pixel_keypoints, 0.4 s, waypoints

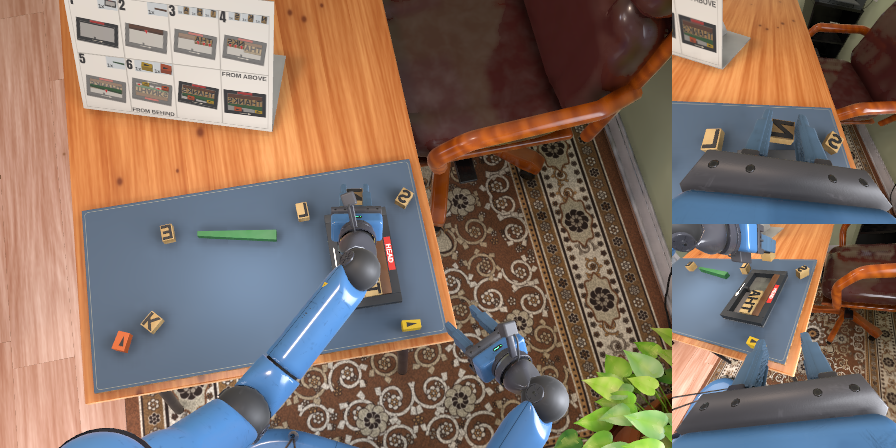R 238 182 1375, -46 -46 76, 83 -53 18, 46. L 37 -62 1472, -2 -63 77, 100 -1 1, 33. Base. Camera 2211, 0 -32 -95

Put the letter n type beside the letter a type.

R667702500 L535570480538505481514509480 B500500500
